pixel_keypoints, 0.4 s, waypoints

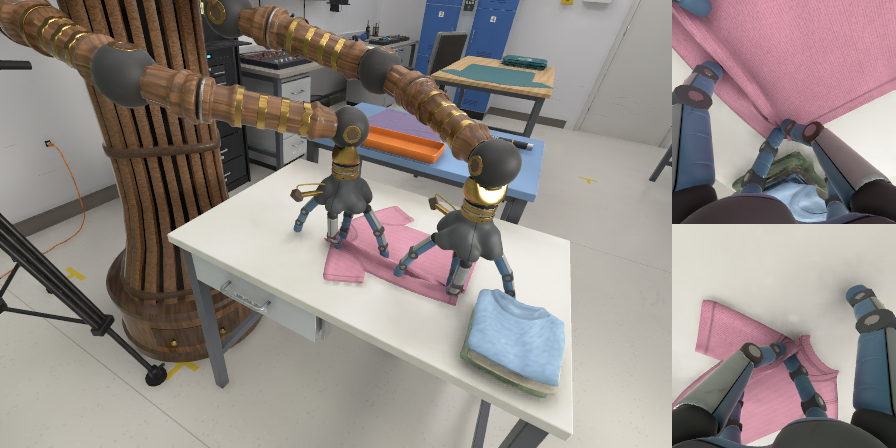R 9 40 843, -6 82 57, 40 -50 77, 0, tips 0 -9 180, 116 0 177, 0 11 179, -116 0 177. L 251 130 737, -6 82 57, 31 -53 79, 0, tips 0 7 180, 116 0 177, 0 -12 180, -117 0 177. Base. Camera 1231, 6 -82 -57

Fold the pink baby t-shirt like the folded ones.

R506458499501524499504517499t500529480i499500500m500462470r500500500 L631520497t500470479i500500500m499539470r502500500 B500500500
